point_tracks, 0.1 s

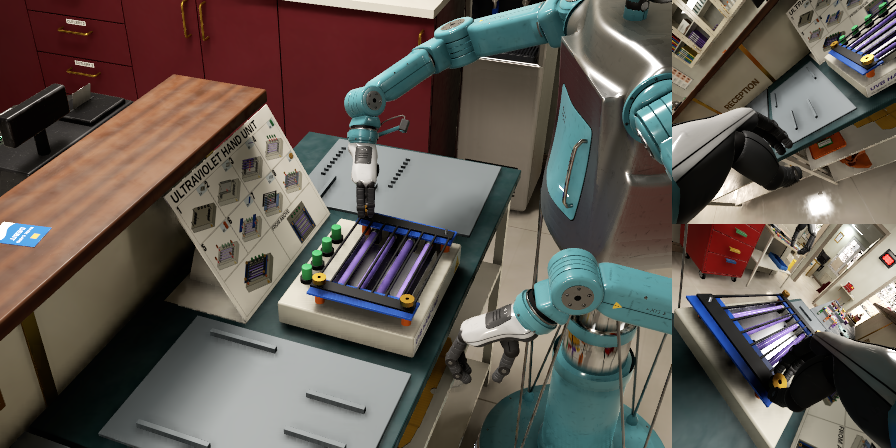R 66 -35 1741, 2 83 56, -14 56 -82, 19, tips 15 30 124, 24 63 124, 6 63 125. L 217 221 1215, 2 83 56, 99 7 -13, 29, tips 15 -25 124, 23 -69 125, 7 -69 125. Base. Camera 1070, -2 -83 -56
0: (366.0, 157.5, 1.674)
1: (367.1, 201.8, 1.757)
2: (365.2, 211.6, 1.725)
3: (0.015, 0.030, 0.124)
4: (0.024, 0.063, 0.124)
5: (0.006, 0.063, 0.125)
10: (488.5, 309.8, 1.148)
11: (498.1, 373.6, 1.211)
12: (464.4, 370.4, 1.218)
13: (0.015, -0.025, 0.124)
14: (0.023, -0.069, 0.125)
15: (0.007, -0.069, 0.125)
base: (0.000, 0.000, 0.000)

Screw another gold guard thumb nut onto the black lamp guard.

0: (366.1, 158.7, 1.676)
1: (366.7, 204.7, 1.753)
2: (365.6, 210.8, 1.733)
3: (0.015, 0.043, 0.120)
4: (0.022, 0.059, 0.123)
5: (0.006, 0.054, 0.121)
10: (488.6, 309.8, 1.147)
11: (498.2, 373.6, 1.211)
12: (464.5, 370.4, 1.218)
13: (0.016, -0.025, 0.124)
